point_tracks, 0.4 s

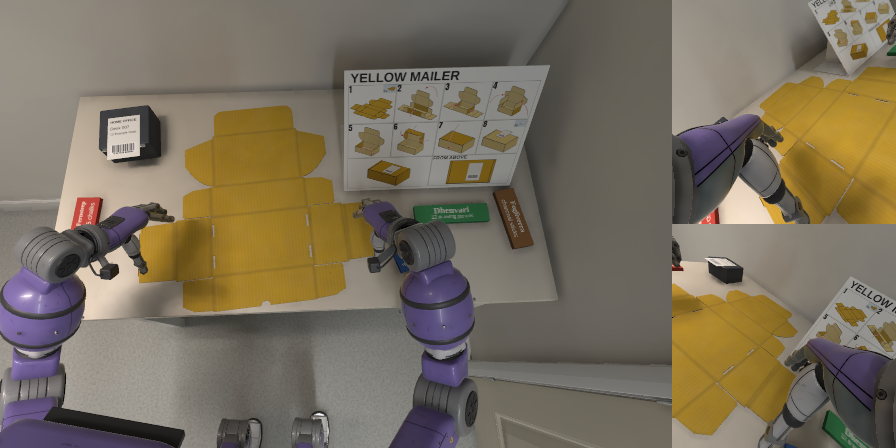R 68 29 832, -14 43 89, -32 -87 37, 96, tips 15 -12 123, 21 106 124, 4 106 125, -13 107 122. L -374 39 822, 12 42 90, -26 89 -38, 96, tips 15 12 123, 21 -106 124, 4 -106 125, -12 -107 122. Base. Camera 1721, 1 -32 -95
0: (381.1, 211.0, 0.725)
1: (377.0, 262.2, 0.811)
2: (357.9, 213.2, 0.854)
3: (0.015, -0.012, 0.123)
4: (0.021, 0.106, 0.124)
5: (0.004, 0.106, 0.125)
6: (-0.013, 0.107, 0.122)
10: (119.0, 216.6, 0.714)
11: (142.0, 267.7, 0.800)
12: (166.3, 217.0, 0.844)
13: (0.015, 0.012, 0.123)
14: (0.021, -0.106, 0.124)
15: (0.004, -0.106, 0.125)
16: (-0.012, -0.107, 0.122)
base: (0.000, 0.000, 0.000)

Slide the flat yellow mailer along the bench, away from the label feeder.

0: (380.5, 210.9, 0.725)
1: (376.5, 262.1, 0.811)
2: (357.4, 213.0, 0.854)
10: (118.6, 216.5, 0.715)
11: (141.6, 267.6, 0.801)
12: (166.0, 217.0, 0.845)
base: (0.025, -0.034, 0.096)
